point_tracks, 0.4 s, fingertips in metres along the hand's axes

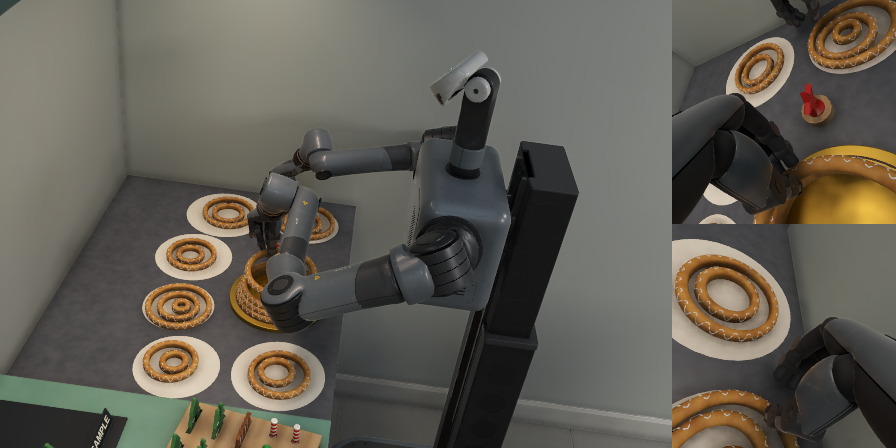R -149 -71 2162, -3 85 53, -83 -32 46, 25, tips 17 26 123, 25 67 124, 6 67 125, -13 40 66. L -166 56 1885, -3 90 44, 44 41 -80, 6, tips 17 -30 124, 24 -53 124, 6 -52 124, -14 -43 57. Base. Camera 1233, 11 -82 -57
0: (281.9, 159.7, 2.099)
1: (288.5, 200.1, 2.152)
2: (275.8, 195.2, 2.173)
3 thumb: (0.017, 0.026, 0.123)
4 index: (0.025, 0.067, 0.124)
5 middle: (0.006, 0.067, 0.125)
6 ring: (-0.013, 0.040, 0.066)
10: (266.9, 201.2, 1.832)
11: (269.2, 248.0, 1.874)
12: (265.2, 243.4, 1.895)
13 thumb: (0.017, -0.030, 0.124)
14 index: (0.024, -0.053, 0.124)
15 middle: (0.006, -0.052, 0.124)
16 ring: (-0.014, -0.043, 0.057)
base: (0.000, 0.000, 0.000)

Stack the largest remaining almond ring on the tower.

0: (281.4, 165.5, 2.110)
1: (287.9, 205.6, 2.163)
2: (275.3, 200.6, 2.184)
4 index: (0.026, 0.067, 0.124)
5 middle: (0.006, 0.068, 0.125)
6 ring: (-0.013, 0.040, 0.067)
10: (265.3, 207.0, 1.841)
11: (267.3, 253.1, 1.885)
12: (264.3, 249.7, 1.901)
13 thumb: (0.018, -0.058, 0.113)
14 index: (0.023, -0.042, 0.119)
15 middle: (0.006, -0.038, 0.117)
16 ring: (-0.013, -0.043, 0.057)
